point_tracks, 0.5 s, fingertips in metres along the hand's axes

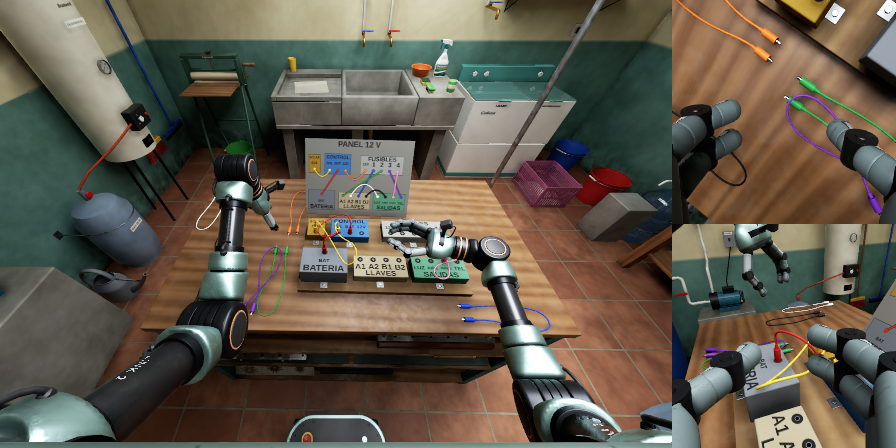R 159 30 669, -95 -19 25, 32 -70 64, 32, tips 0 -25 145, 12 24 146, -12 24 147. L -200 -22 744, 6 40 91, 49 79 -38, 60, tips 0 39 145, 12 -38 147, -12 -38 147. Base. Head 0 48. Camera 746, 0 -67 -74
0: (439.8, 243.7, 0.638)
1: (391.8, 241.2, 0.652)
2: (394.9, 227.5, 0.685)
3 thumb: (0.000, -0.025, 0.145)
4 index: (0.012, 0.024, 0.146)
5 middle: (-0.012, 0.024, 0.147)
10: (255.0, 196.0, 0.634)
11: (274.4, 226.2, 0.729)
12: (264.2, 205.9, 0.759)
13 thumb: (0.000, 0.039, 0.145)
14 index: (0.012, -0.038, 0.147)
15 middle: (-0.012, -0.038, 0.147)
base: (0.000, 0.000, 0.000)
head: (0.000, 0.836)

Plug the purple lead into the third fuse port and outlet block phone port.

0: (439.0, 243.3, 0.640)
1: (391.3, 240.4, 0.652)
2: (394.3, 226.6, 0.685)
10: (255.3, 193.8, 0.633)
11: (272.5, 225.3, 0.727)
12: (262.0, 204.8, 0.756)
